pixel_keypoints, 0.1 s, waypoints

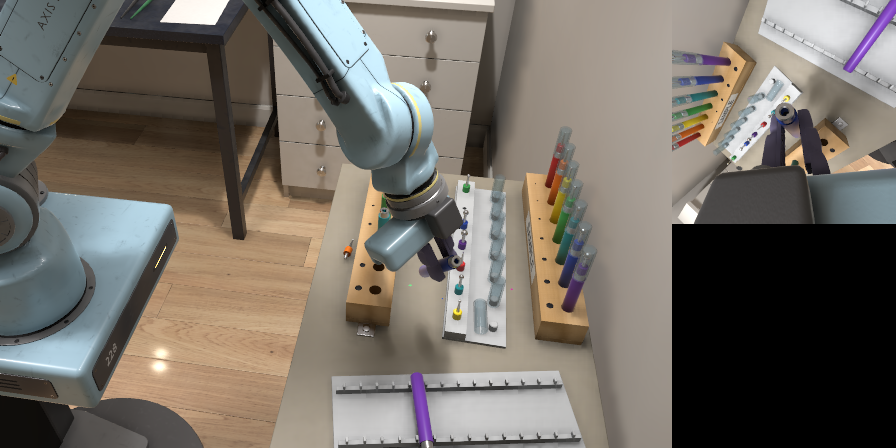R 132 42 754, 43 75 51, -73 62 -30, 15. Camera 684, 1 -74 -67

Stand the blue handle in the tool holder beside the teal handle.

R563424520611534509600551513
